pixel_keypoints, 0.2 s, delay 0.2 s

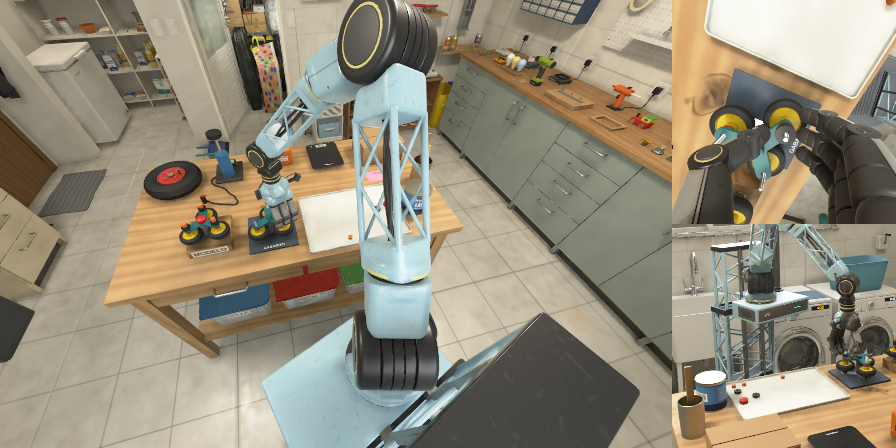R -206 -32 967, 0 65 76, 57 63 -53, 36, tips 0 -30 176, 30 28 178, 0 29 178, -30 29 178. Camera 1710, 0 -65 -76

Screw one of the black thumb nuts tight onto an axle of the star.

R439450500442480497447492503t500505500i500495500m500494500r500495500
